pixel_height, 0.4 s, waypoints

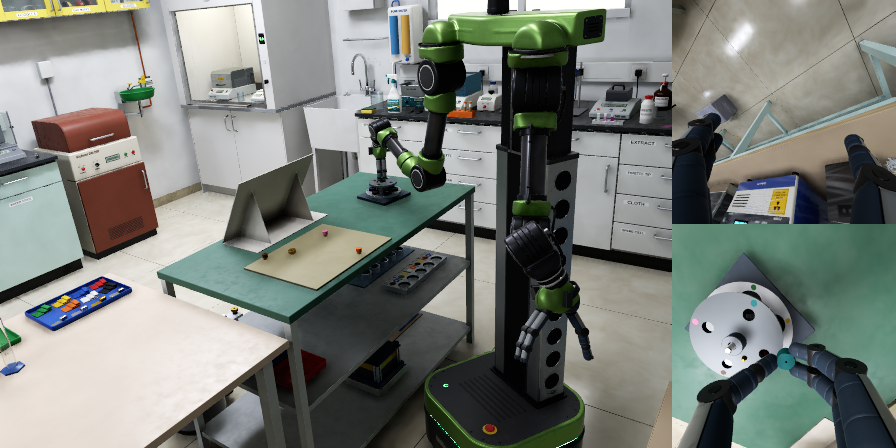R 124 731 2327, -1 100 0, 5 0 -100, 10, tips 0 -14 145, 12 14 146, -12 12 146. L 385 721 983, -12 93 -35, 97 19 16, 126, tips 0 75 145, 12 -74 147, -12 -74 147. Base. Camera 848, -4 37 93, 100 9 0

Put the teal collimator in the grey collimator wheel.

R389173109500510499490t500508497i500492497m500492497 L554352127501500500500 B500500500
